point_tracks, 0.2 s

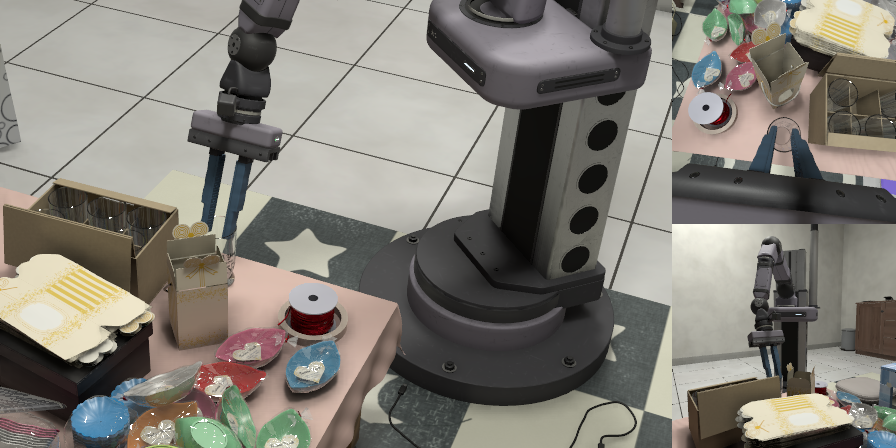R -177 5 1683, -20 96 21, -93 -26 27, 26. Camera 1091, 5 -81 -58
0: (231.7, 148.6, 1.658)
1: (230.7, 230.1, 1.676)
2: (203.2, 222.2, 1.689)

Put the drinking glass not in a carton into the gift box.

0: (231.9, 142.5, 1.650)
1: (232.8, 225.0, 1.668)
2: (201.0, 215.4, 1.684)
